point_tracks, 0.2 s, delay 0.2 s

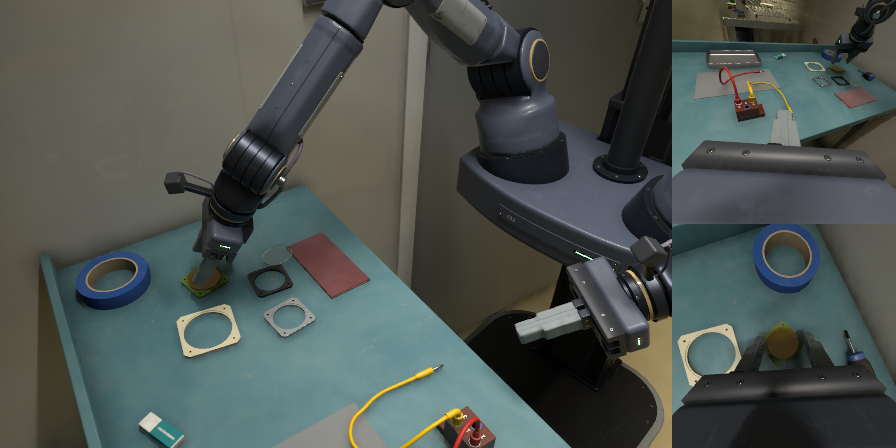R -218 61 892, -48 65 59, -16 -73 67, 57. L 235 132 680, -92 35 18, -11 -66 74, 0. Camera 633, -3 -79 -61
0: (226.6, 211.3, 0.821)
1: (199.3, 279.6, 0.866)
2: (199.6, 242.7, 0.918)
10: (625.2, 298.2, 0.659)
11: (523.3, 323.9, 0.688)
12: (529.2, 336.9, 0.673)

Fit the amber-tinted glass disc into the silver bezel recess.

0: (226.9, 222.0, 0.804)
1: (193.3, 279.4, 0.865)
2: (203.5, 239.3, 0.911)
